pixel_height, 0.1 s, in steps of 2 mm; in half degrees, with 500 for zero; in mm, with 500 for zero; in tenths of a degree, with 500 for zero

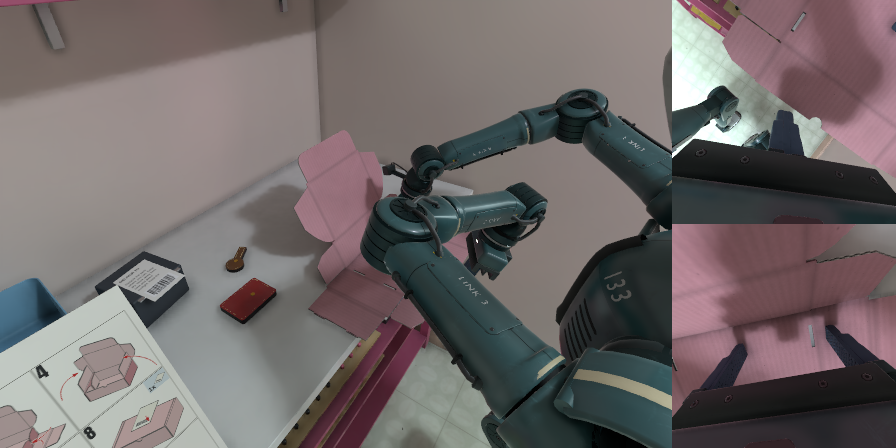R 142 562 752, -23 96 15, 56 0 83, 110. L 241 550 546, -38 92 0, 20 9 98, 0. Base. Camera 1359, -1 58 81, 100 2 0

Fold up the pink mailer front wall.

R395232393499500500501 L456293390500502500500 B500500500
